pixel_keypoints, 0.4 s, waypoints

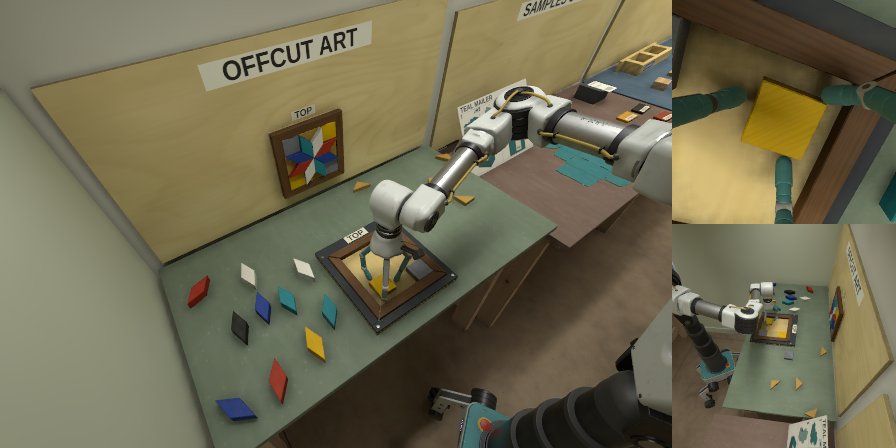R 131 167 873, 4 74 67, -91 30 -28, 70, tips 0 -41 200, 36 20 200, -36 21 200. Base. Camera 788, -5 -68 -73

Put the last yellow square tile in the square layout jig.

R548552485557599466531609469t500500500i500500500m500500500 B500500500
